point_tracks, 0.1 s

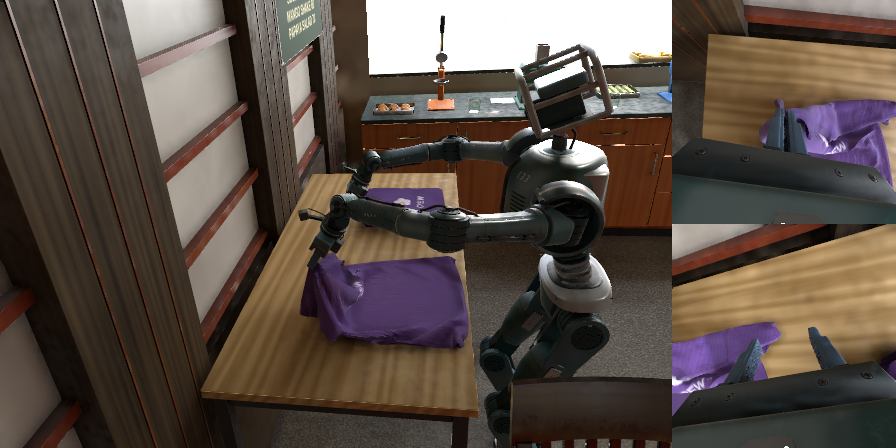R 20 -56 1918, -51 79 34, 7 -36 93, 66. L -64 108 1451, -42 74 53, 32 -42 85, 4. Base. Camera 1811, -7 -88 -46
0: (357.7, 180.8, 1.876)
1: (339.8, 211.7, 1.877)
2: (341.2, 203.9, 1.958)
10: (329.5, 230.4, 1.388)
11: (313.2, 260.1, 1.461)
12: (310.1, 264.3, 1.441)
base: (0.000, 0.000, 0.000)

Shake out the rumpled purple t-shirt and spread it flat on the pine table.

0: (361.2, 178.9, 1.863)
1: (343.0, 209.6, 1.869)
2: (346.4, 203.2, 1.944)
10: (329.5, 230.3, 1.387)
11: (312.9, 260.3, 1.459)
12: (310.3, 263.9, 1.442)
